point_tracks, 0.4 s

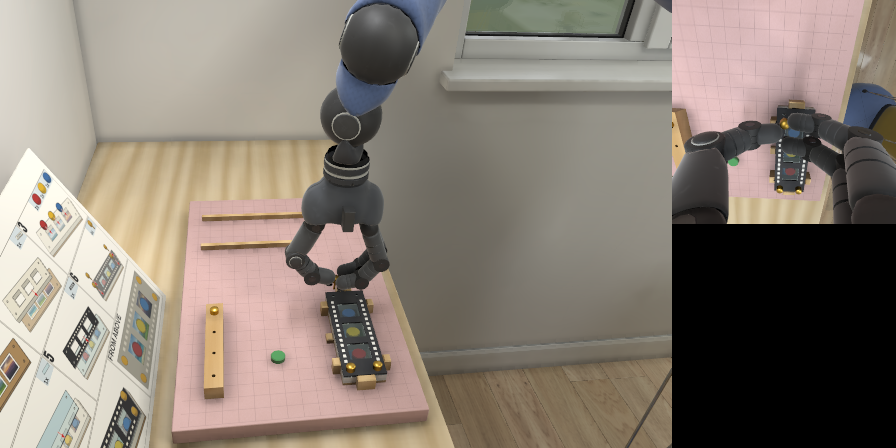R 0 85 902, -7 84 54, 99 -2 16, 1, tips 0 -14 158, 15 13 161, -15 7 158. Camera 1502, 6 -84 -55
0: (341.2, 212.1, 0.837)
1: (327.8, 281.2, 0.900)
2: (342.1, 280.6, 0.904)
3: (0.000, -0.014, 0.158)
4: (0.015, 0.013, 0.161)
5: (-0.015, 0.007, 0.158)

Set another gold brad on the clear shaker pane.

0: (340.8, 213.2, 0.838)
1: (328.1, 282.0, 0.902)
2: (341.5, 281.5, 0.905)
3: (0.000, -0.010, 0.156)
4: (0.015, 0.007, 0.157)
